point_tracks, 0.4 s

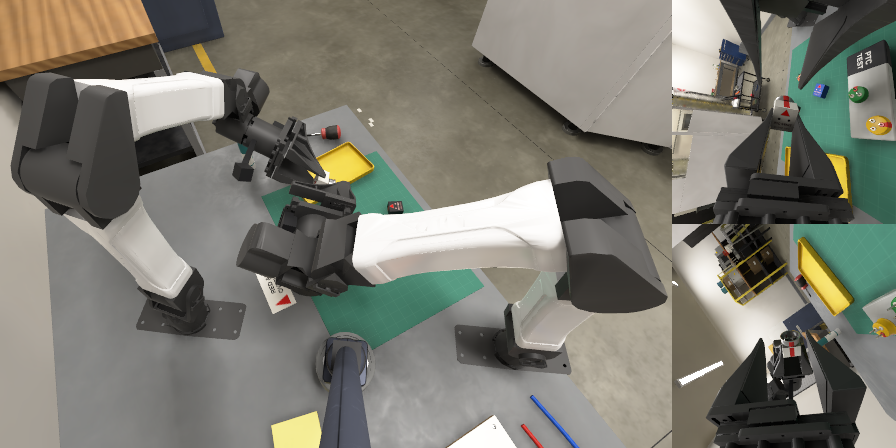R 7 -45 573, 0 -69 72, -34 68 65, 54. L -35 -80 592, 89 40 22, -44 61 66, 27. Camera 631, 0 -53 -85
0: (340.2, 248.5, 0.486)
1: (347.0, 181.0, 0.549)
2: (332.1, 212.0, 0.597)
10: (252.6, 148.5, 0.565)
11: (310.3, 187.5, 0.607)
12: (320.7, 169.2, 0.576)

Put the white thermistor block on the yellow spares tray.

0: (337.0, 251.3, 0.504)
1: (343.2, 183.1, 0.560)
2: (326.8, 211.4, 0.610)
10: (252.6, 148.5, 0.565)
11: (310.7, 186.6, 0.606)
12: (320.2, 170.1, 0.577)
